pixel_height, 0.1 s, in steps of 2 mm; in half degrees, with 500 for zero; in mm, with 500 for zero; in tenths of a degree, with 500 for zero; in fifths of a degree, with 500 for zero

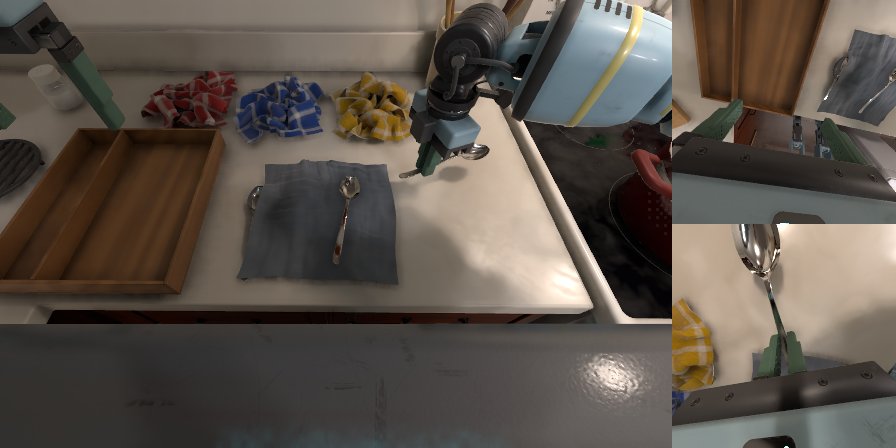R 164 389 377, 0 100 0, 36 0 -93, 10. L -298 197 263, -1 100 -1, 100 1 0, 110. Base. Head 0 57. Camera 1360, 0 84 54, 100 0 0

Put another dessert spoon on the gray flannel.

R416171486499485500498
